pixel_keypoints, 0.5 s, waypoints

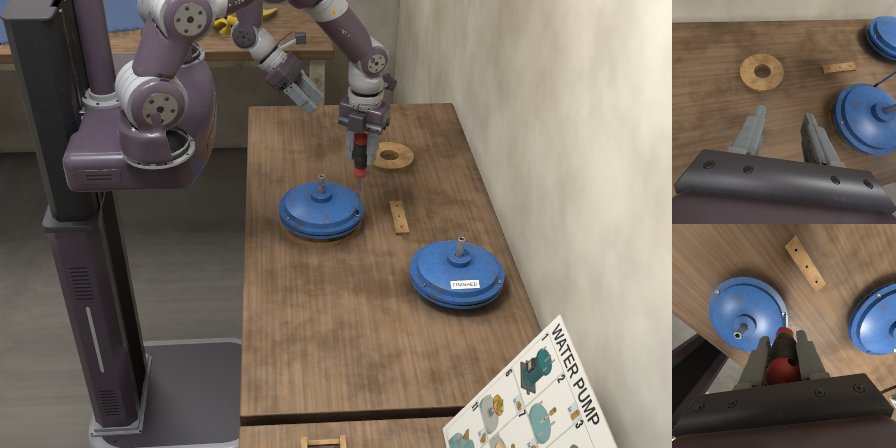R 54 -144 1628, -3 79 61, 91 28 -32, 33. L -54 -291 1867, 68 67 29, -26 59 -76, 48. Base. Camera 1080, 2 -79 -61

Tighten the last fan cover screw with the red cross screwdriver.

R525320500515401488529391513 L442262500
